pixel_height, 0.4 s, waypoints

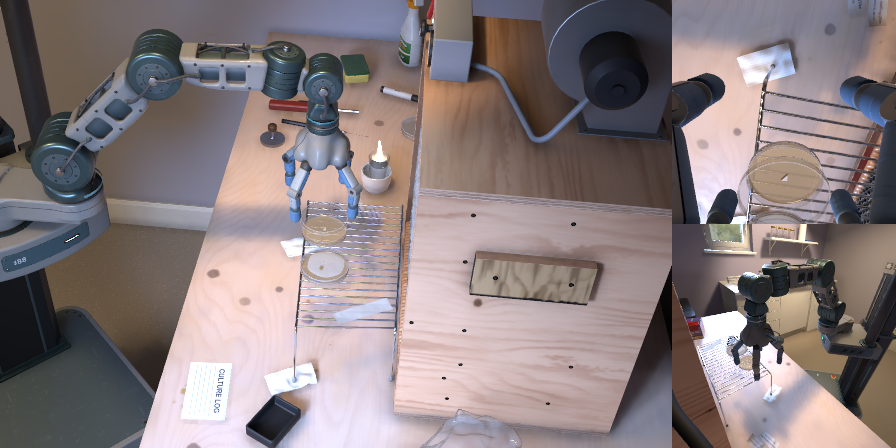R 6 1123 1380, 0 100 0, 79 0 -61, 132, tips 0 -75 158, 72 0 158, 0 76 157, -76 0 157. Camera 1302, 2 66 76, 100 -3 0

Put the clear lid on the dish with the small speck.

R320200163501500500498t500500500i499500500m500498500r502500500
